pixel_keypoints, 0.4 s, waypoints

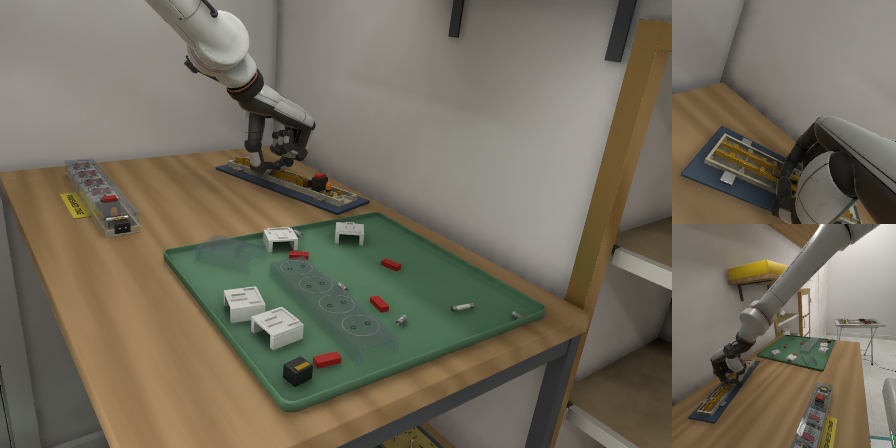R -121 -100 1112, -6 89 44, 74 -25 62, 0, tips 24 57 154, 26 77 157, 9 64 89, -14 61 79, -32 59 72. Camera 365, 8 -92 -38

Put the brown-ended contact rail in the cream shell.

R439335503433427501443423504t501507497i501493496m500500500r500500500l501500501
